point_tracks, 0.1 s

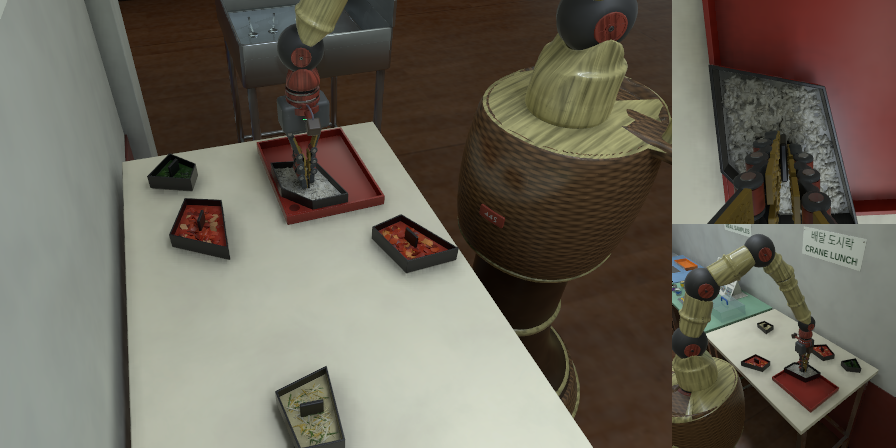R -62 -102 1144, 0 74 67, 95 -21 24, 5. Base. Camera 745, 0 -74 -67
0: (303.0, 124.4, 1.063)
1: (299.2, 175.1, 1.141)
2: (310.9, 172.8, 1.147)
base: (0.000, 0.000, 0.000)

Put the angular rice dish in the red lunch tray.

0: (302.8, 126.5, 1.065)
1: (300.2, 176.8, 1.143)
2: (309.4, 175.0, 1.147)
